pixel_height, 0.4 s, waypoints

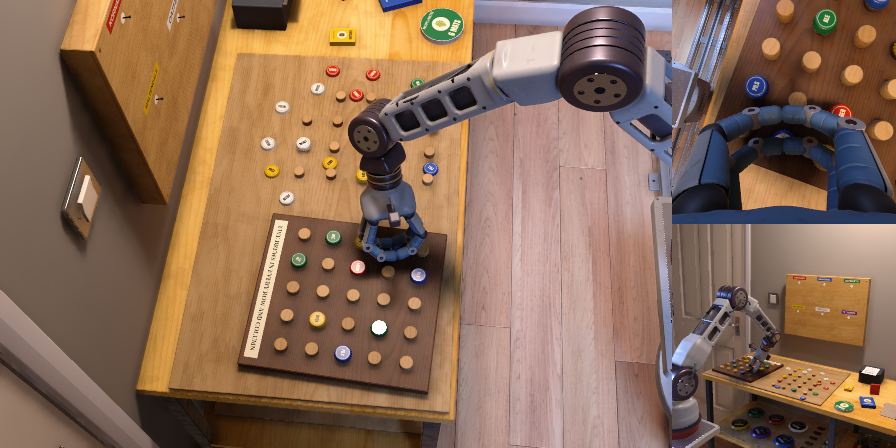R 24 1324 662, 9 88 -47, -98 0 -19, 0, tips 18 -8 130, 18 5 130, -18 5 127, -18 -8 127. Base. Camera 1370, -5 88 48, 100 6 0

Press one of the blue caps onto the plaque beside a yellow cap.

R394242061497497498544t500476501i500527500m500527504r500476504 B500500499
